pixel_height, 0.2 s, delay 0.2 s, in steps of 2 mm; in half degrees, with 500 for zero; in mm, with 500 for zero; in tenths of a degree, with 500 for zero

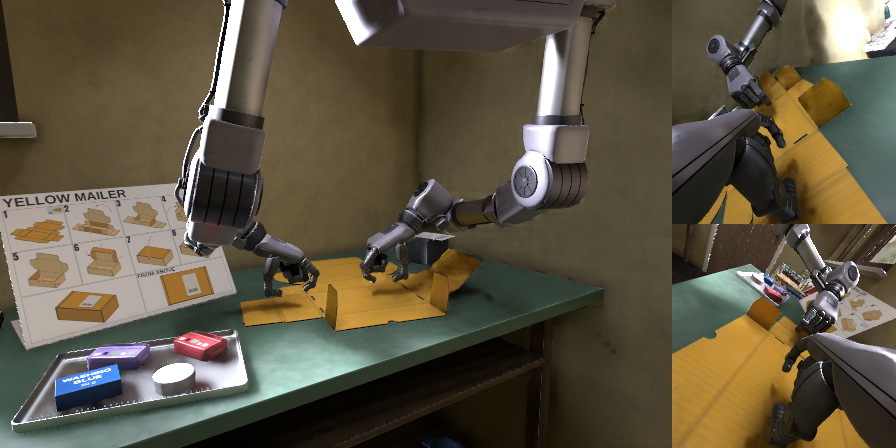R 98 300 954, -11 99 -4, -95 -12 -28, 26, tips 15 18 108, 23 75 110, 5 44 74, -11 40 66, -27 38 59. L -100 304 898, 12 99 3, -96 12 -27, 26, tips 16 -18 109, 23 -75 109, 5 -44 74, -11 -40 66, -27 -38 59. Base. Camera 1109, 0 17 99, 100 3 0

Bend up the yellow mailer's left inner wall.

R382288397500500500500t500500500i500500500m500500500r500500500l500500499 L252302399500500500500t500500500i500501500m500500499r500500500l500500500 B500500500
